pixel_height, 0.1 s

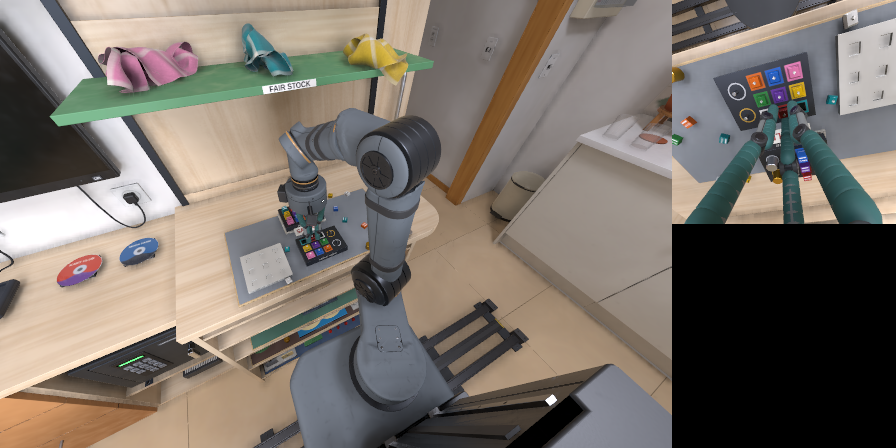R -74 533 437, 0 100 0, -58 0 -82, 18. Base. Head -24 48. Camera 582, 0 74 67, 100 0 0

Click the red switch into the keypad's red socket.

R311235045500500500492 B500500500
